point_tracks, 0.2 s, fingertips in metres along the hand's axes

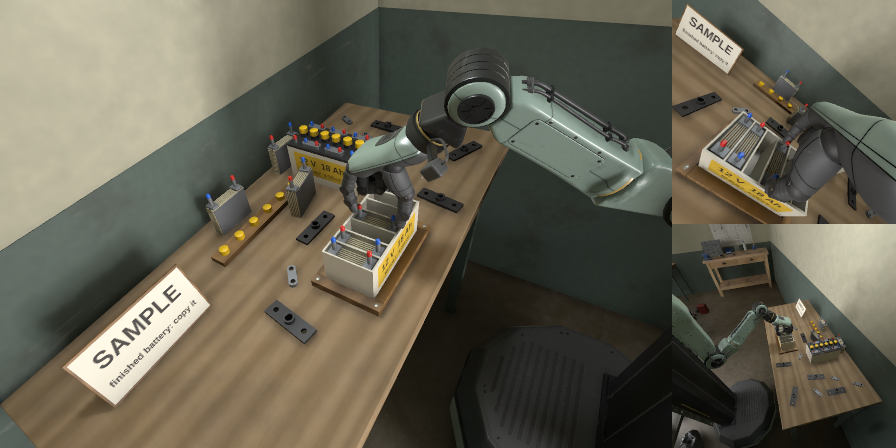R 70 -22 634, 8 71 70, -86 -30 41, 45, tips 19 13 149, 20 100 150, 8 54 76, -14 51 67. Base. Camera 539, -9 -71 -70
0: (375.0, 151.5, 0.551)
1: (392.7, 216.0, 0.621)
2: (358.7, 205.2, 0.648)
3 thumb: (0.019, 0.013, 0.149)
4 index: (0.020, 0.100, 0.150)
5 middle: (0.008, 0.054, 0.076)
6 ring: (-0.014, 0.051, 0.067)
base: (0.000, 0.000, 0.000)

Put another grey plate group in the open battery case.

0: (375.8, 152.1, 0.553)
1: (389.4, 215.7, 0.625)
2: (362.5, 207.1, 0.646)
3 thumb: (0.019, 0.012, 0.149)
4 index: (0.020, 0.101, 0.150)
